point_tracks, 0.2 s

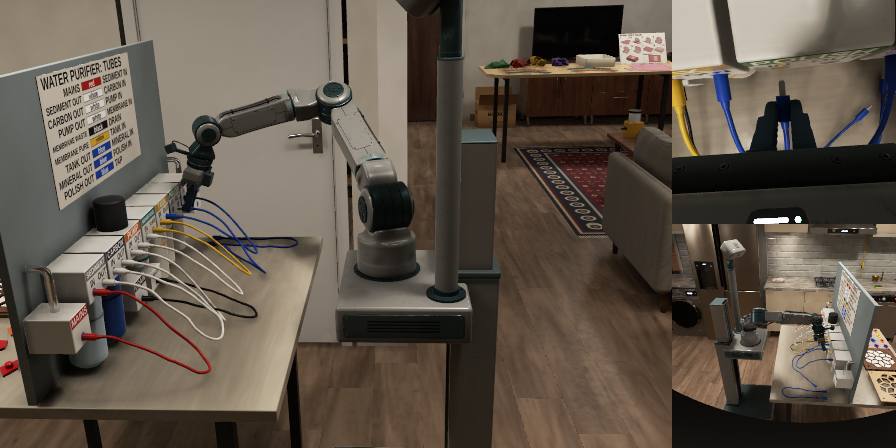R -410 -49 1895, -29 89 35, 10 -34 94, 12. Base. Camera 768, -4 -94 -33
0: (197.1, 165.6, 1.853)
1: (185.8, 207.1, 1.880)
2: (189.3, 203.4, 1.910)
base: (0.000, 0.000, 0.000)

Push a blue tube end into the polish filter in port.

0: (193.8, 165.4, 1.853)
1: (183.3, 206.2, 1.887)
2: (185.5, 203.9, 1.905)
